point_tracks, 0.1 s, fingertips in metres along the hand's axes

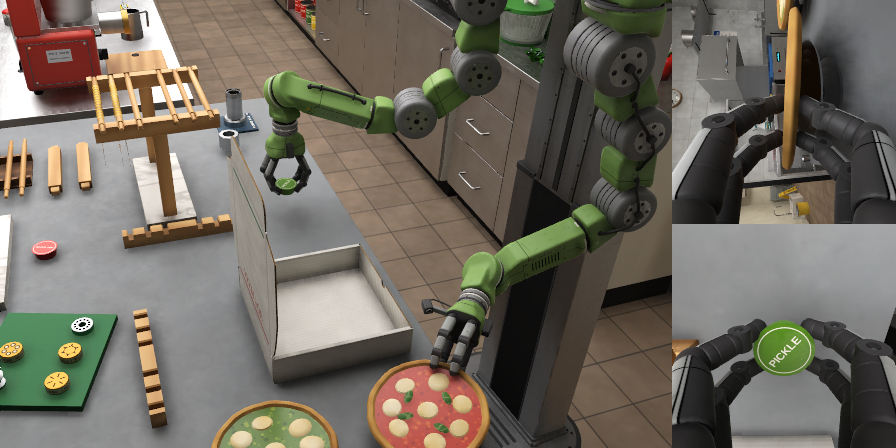R -125 -97 1721, -3 83 56, 95 -16 28, 29, tips 19 -22 146, 18 22 145, -18 23 145, -18 -22 145. L 191 254 1219, -44 60 -67, 4 75 66, 6, tips 18 17 145, 18 -5 145, -18 -5 146, -18 17 144. Base. Camera 1826, 2 -83 -56
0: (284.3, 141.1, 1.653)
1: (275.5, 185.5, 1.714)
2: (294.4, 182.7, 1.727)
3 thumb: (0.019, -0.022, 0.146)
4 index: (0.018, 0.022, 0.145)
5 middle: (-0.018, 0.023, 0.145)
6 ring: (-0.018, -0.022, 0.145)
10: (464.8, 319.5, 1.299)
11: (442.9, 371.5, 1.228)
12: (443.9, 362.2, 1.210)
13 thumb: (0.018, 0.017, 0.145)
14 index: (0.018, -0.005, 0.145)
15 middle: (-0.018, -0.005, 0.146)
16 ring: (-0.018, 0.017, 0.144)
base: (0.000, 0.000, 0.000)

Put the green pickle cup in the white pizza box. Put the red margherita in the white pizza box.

0: (283.8, 134.9, 1.644)
1: (278.0, 179.4, 1.707)
2: (291.3, 177.4, 1.717)
3 thumb: (0.018, -0.012, 0.142)
4 index: (0.018, 0.007, 0.141)
5 middle: (-0.018, 0.006, 0.140)
6 ring: (-0.018, -0.007, 0.141)
10: (465.2, 319.3, 1.299)
11: (443.9, 365.0, 1.216)
12: (445.2, 356.9, 1.205)
13 thumb: (0.018, 0.009, 0.142)
14 index: (0.018, 0.012, 0.136)
15 middle: (-0.018, 0.012, 0.136)
16 ring: (-0.018, 0.004, 0.141)
